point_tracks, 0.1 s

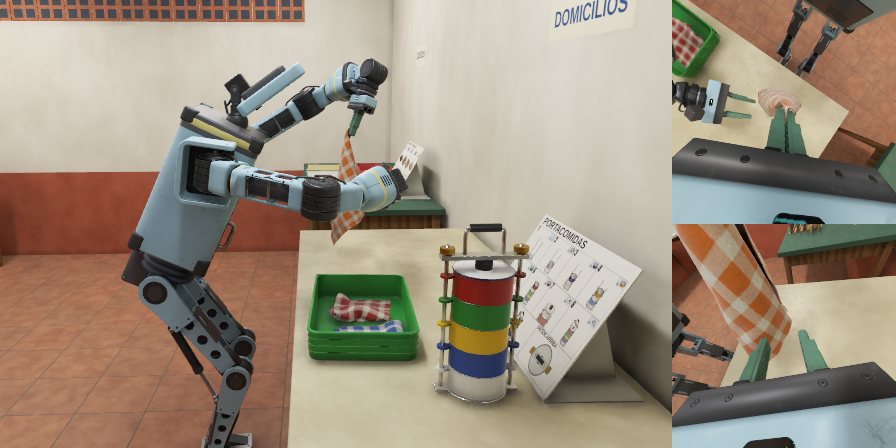R 107 -61 1747, -30 28 91, 94 -8 33, 40. L 53 -305 1762, -34 94 9, -39 -23 89, 2. Base. Camera 580, 0 -97 -25
0: (381.5, 192.5, 1.637)
1: (359.2, 205.1, 1.737)
2: (376.0, 203.9, 1.757)
10: (363.5, 96.4, 1.752)
11: (349.6, 130.8, 1.772)
12: (352.4, 131.3, 1.753)
base: (0.000, 0.000, 0.000)

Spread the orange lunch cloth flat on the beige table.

0: (383.2, 191.6, 1.646)
1: (359.9, 204.3, 1.743)
2: (376.4, 203.0, 1.765)
10: (363.3, 96.5, 1.747)
11: (349.4, 130.9, 1.771)
12: (351.4, 131.4, 1.753)
